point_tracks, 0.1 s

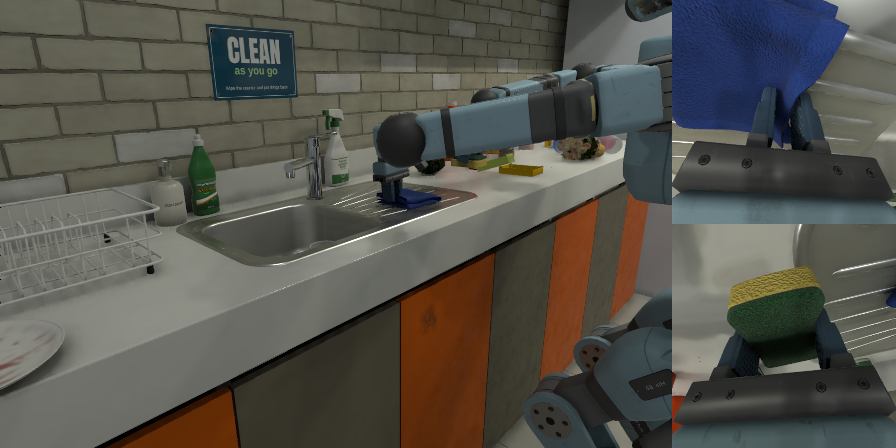R 422 -209 1374, -15 92 36, -76 12 -64, 55. L 163 -81 1242, 10 94 32, -78 28 -56, 19. Camera 1228, -4 -96 -28
0: (478.1, 119.2, 1.331)
1: (474.3, 157.0, 1.398)
2: (461.0, 157.5, 1.350)
10: (389.0, 153.3, 1.204)
11: (386.7, 196.4, 1.231)
12: (396.3, 193.2, 1.253)

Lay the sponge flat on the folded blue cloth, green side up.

0: (478.1, 119.2, 1.331)
1: (474.2, 157.0, 1.397)
2: (461.1, 157.5, 1.350)
10: (388.2, 153.4, 1.202)
11: (385.9, 196.6, 1.230)
12: (395.5, 193.3, 1.252)
